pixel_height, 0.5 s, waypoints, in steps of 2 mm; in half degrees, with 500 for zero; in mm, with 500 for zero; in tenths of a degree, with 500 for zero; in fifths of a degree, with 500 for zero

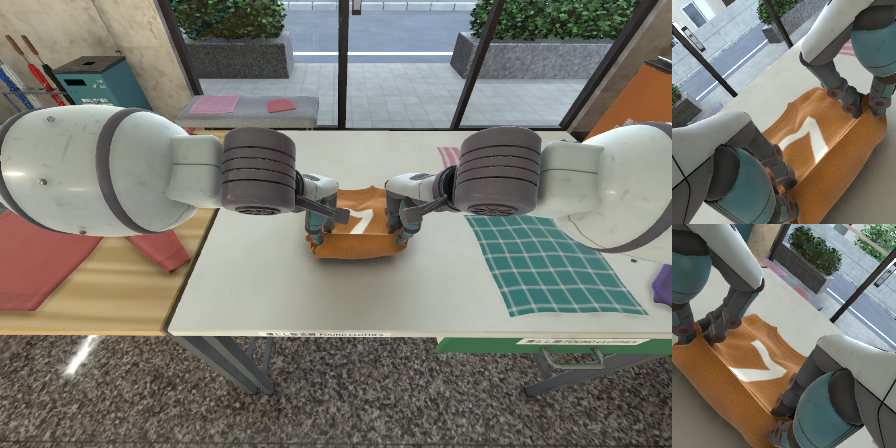R 126 404 347, -1 100 1, -30 -1 95, 2, tips 20 41 154, 30 62 155, 7 64 154. L -32 404 344, 0 100 0, -31 0 -95, 1, tips 22 -43 154, 34 -65 155, 6 -65 155. Base. Head 0 48. Camera 1275, 0 74 67, 100 0 0

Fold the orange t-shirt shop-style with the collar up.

R397245426499500500498t505538484i498476489m500490495 L319247426500500500499t503465485i494521490m501511494 B500500500
